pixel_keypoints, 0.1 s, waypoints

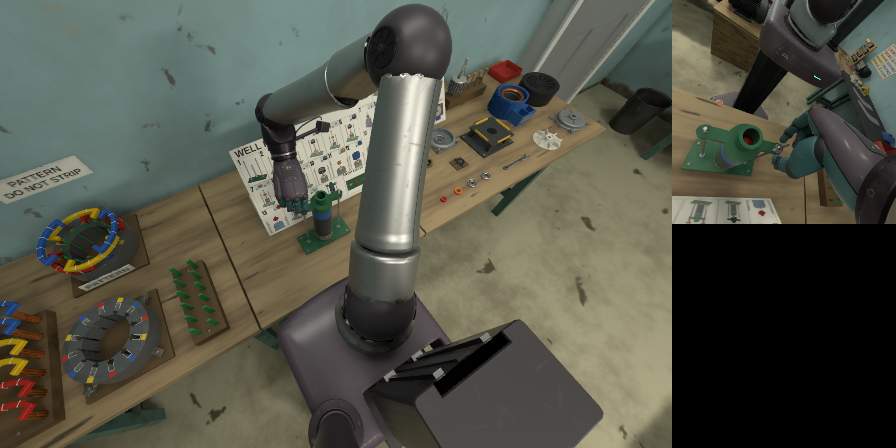R -89 -49 731, 1 49 87, 25 84 -48, 11, tips 15 28 124, 15 65 125, 6 43 74, -10 40 66, -21 39 59. Base. Head -31 60. Camera 833, 0 -50 -87

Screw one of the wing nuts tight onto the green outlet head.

R460428499465468495465477502t501516495i502484495m500500498r500500498l500500499 B500500500 E501500
